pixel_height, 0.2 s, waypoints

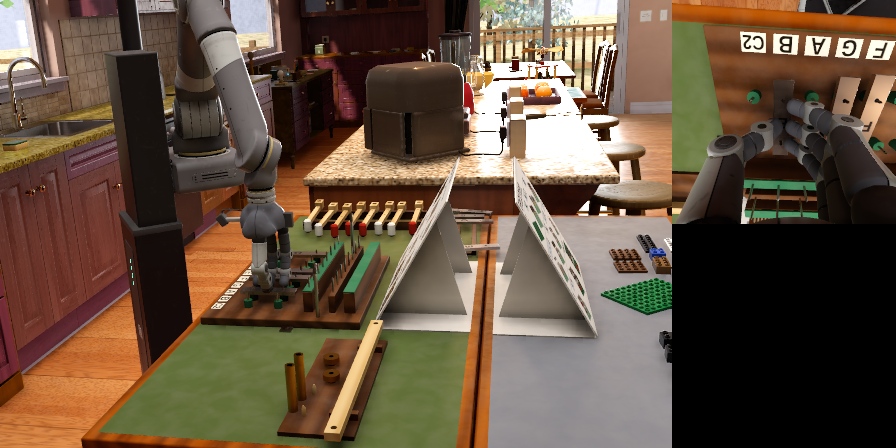R -179 563 1562, 0 100 0, 21 0 98, 3, tips 0 -14 176, 30 12 178, 0 12 178, -30 12 178. Base. Camera 627, -2 27 96, 100 6 0

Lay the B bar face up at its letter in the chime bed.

R267279063500500500519t500489499i500511499m500511499r500511499 B500500500
